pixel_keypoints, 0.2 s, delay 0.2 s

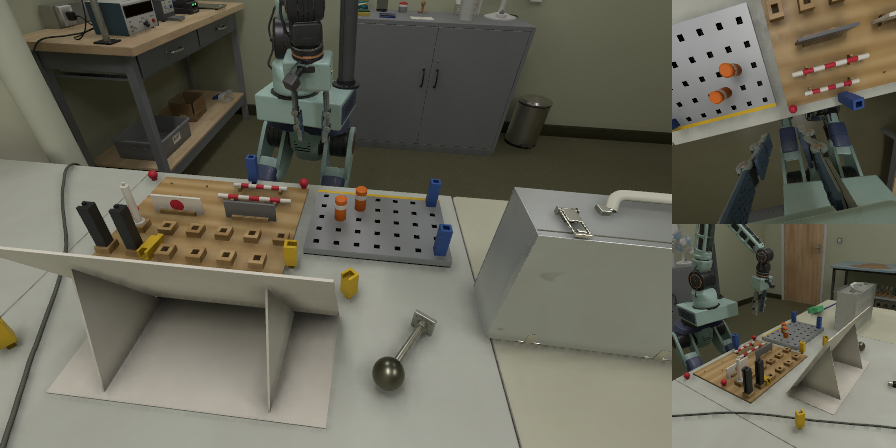R -56 -221 831, 0 64 77, -100 -7 6, 44. Base. Camera 533, 3 -78 -63

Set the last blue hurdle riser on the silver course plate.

R431292515453360520424357519
